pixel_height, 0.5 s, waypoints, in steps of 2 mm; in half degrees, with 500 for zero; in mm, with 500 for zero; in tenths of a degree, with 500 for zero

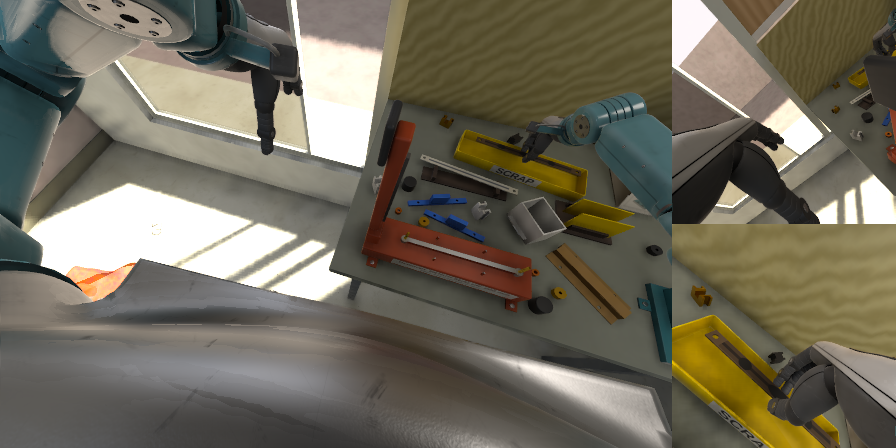R 491 504 440, 1 100 -2, 45 1 89, 15, tips 15 31 124, 23 62 126, 6 61 125. L -77 253 292, 0 100 0, -24 0 -97, 96, tips 15 12 123, 21 -106 124, 4 -106 125. Base. Camera 1360, 0 90 43, 100 0 0

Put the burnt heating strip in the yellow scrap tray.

R520161415511495507485t500504499i501498499m500497499 L280113553 B500500500
